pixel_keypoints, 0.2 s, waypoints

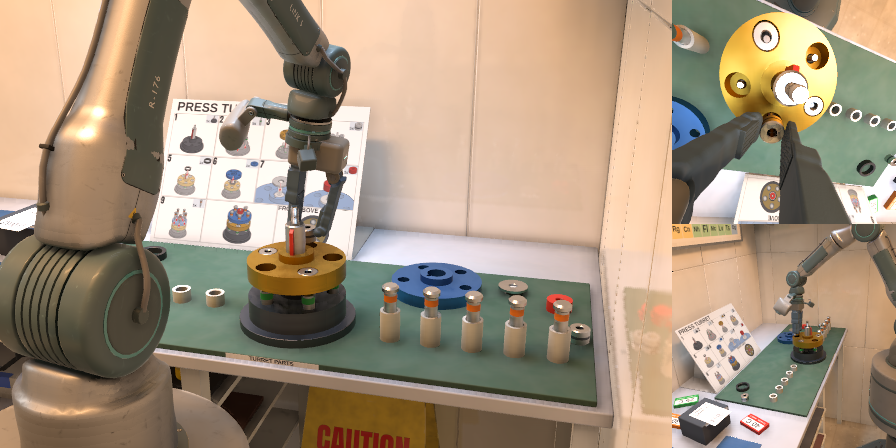R -59 2 1211, -13 92 38, -95 -22 21, 28. Base. Camera 556, -1 -94 -34

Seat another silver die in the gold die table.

R471397502474509502450501500 B500500500
